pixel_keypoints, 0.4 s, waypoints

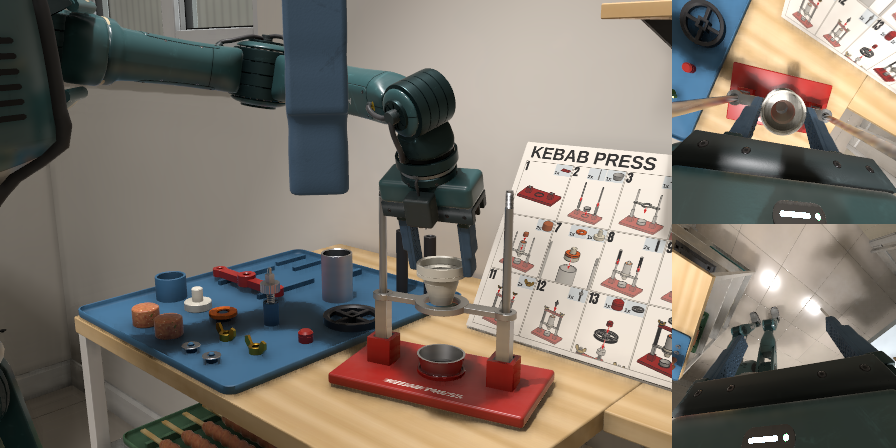R -8 -37 327, 2 97 24, 3 24 -97, 110. L 128 45 910, 19 83 52, 87 10 -49, 58. Base. Camera 425, -2 -97 -24

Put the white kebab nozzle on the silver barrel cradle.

R472068500 L594463508632594510579581505 B500500500
